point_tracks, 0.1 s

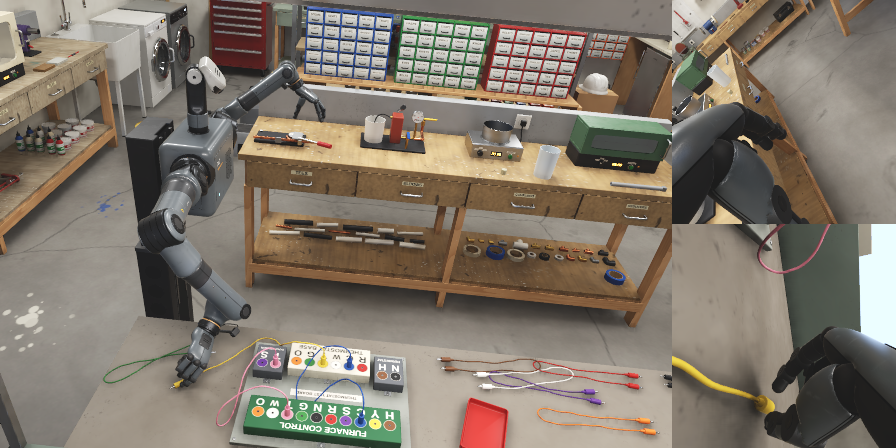R -427 424 1441, -68 73 8, 26 34 -91, 9, tips 17 29 123, 25 65 124, 6 44 75, -13 40 67. L -121 -468 2286, -8 84 53, -99 -11 3, 96, tips 17 13 122, 29 -106 123, 6 -107 125, -18 -107 121. Base. Camera 1185, 8 -84 -53
0: (209.6, 345.4, 1.432)
1: (180.9, 373.1, 1.455)
2: (180.7, 379.4, 1.428)
3: (0.017, 0.029, 0.123)
4: (0.025, 0.065, 0.124)
5: (0.006, 0.044, 0.075)
6: (-0.013, 0.040, 0.067)
10: (308.9, 89.6, 2.223)
11: (294.4, 115.0, 2.288)
12: (320.6, 117.7, 2.285)
13: (0.017, 0.013, 0.122)
14: (0.029, -0.106, 0.123)
15: (0.006, -0.107, 0.125)
16: (-0.018, -0.107, 0.121)
base: (0.000, 0.000, 0.000)

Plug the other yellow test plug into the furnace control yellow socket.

0: (209.7, 347.0, 1.436)
1: (181.1, 374.5, 1.458)
2: (181.0, 381.0, 1.432)
10: (308.9, 89.5, 2.223)
11: (294.4, 115.0, 2.288)
12: (320.6, 117.7, 2.285)
